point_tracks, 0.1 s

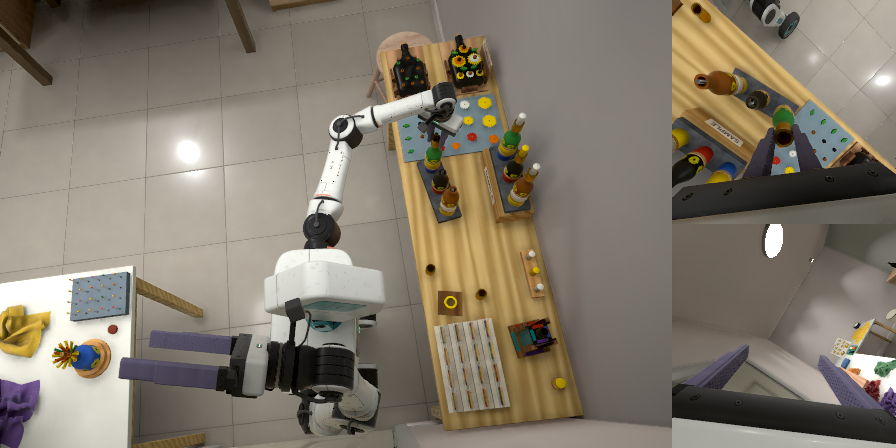R -260 175 682, -99 -13 -11, -10 -3 99, 128. L 328 -272 1630, 10 33 94, -81 -52 27, 31. Base. Camera 1694, -10 -33 -94
0: (233.5, 359.9, 0.694)
1: (128.2, 368.8, 0.608)
2: (158.5, 337.4, 0.755)
10: (438.7, 120.6, 1.518)
11: (428.5, 136.0, 1.637)
12: (442.0, 143.4, 1.623)
base: (0.000, 0.000, 0.000)

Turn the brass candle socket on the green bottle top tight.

0: (233.5, 360.1, 0.694)
1: (128.2, 369.1, 0.608)
2: (158.5, 337.6, 0.755)
10: (438.7, 120.9, 1.517)
11: (433.7, 137.7, 1.633)
12: (437.1, 142.3, 1.626)
